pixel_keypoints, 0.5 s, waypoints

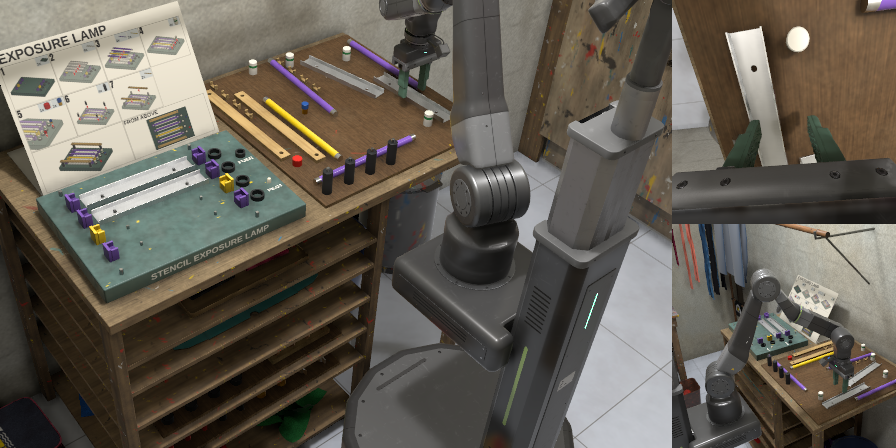R 182 -324 2036, -6 76 65, -79 36 -49, 51. Base. Camera 1135, 5 -76 -65

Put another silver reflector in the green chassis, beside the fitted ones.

R590225508594285508573299507 B500500500
